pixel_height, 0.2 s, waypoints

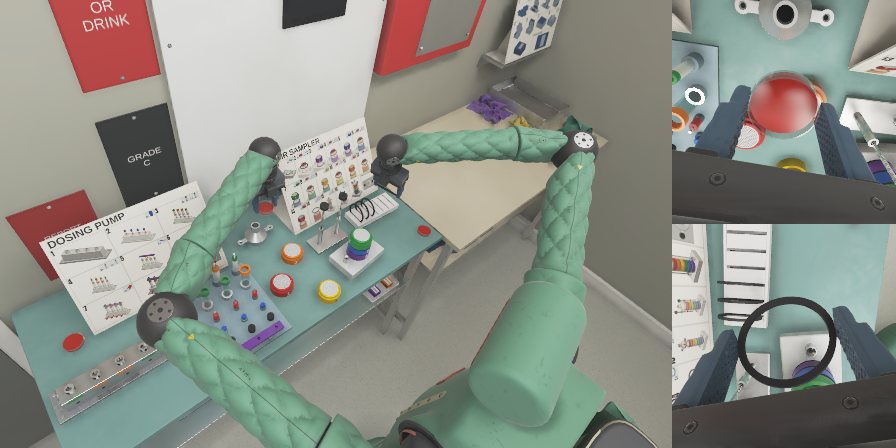R 283 911 974, 18 95 26, 81 1 -58, 75. L -105 945 883, 0 100 0, 82 0 58, 53. Base. Camera 1152, 9 75 66, 99 -12 0

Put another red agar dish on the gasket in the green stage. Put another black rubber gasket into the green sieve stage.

R383192244513495490497 L276208212500500499495 B500500500
